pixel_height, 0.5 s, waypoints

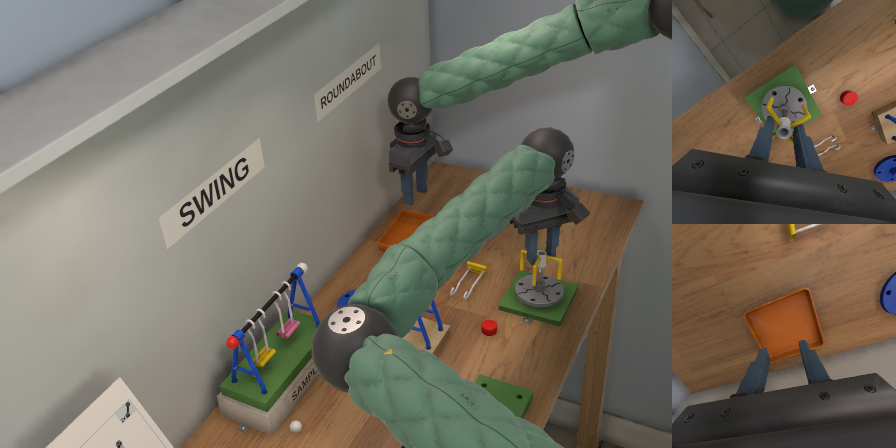R 77 863 1374, 0 100 0, -59 0 -81, 42. L 285 874 1145, 0 100 0, -97 0 -26, 27. Base. Camera 980, -6 56 83, 99 10 0

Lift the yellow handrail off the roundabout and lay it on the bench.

R414192116 L511235141500500500491 B500500500
